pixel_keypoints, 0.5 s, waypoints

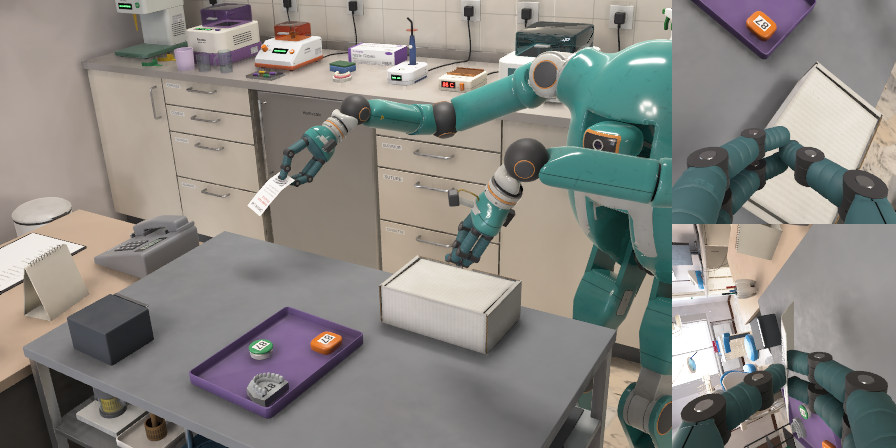R -115 -109 1824, -69 68 -24, 47 68 56, 0, tips 0 -5 145, 12 7 146, -12 7 146. L 219 58 1448, -40 70 60, 5 -63 77, 0, tips 0 5 144, 12 -4 146, -12 -3 146. Base. Camera 853, -7 -91 -41

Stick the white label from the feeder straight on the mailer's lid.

R485376500447423500451432500t500514492i500489495m500488494 L652476500t500498499i500500500m500501499 B480557452
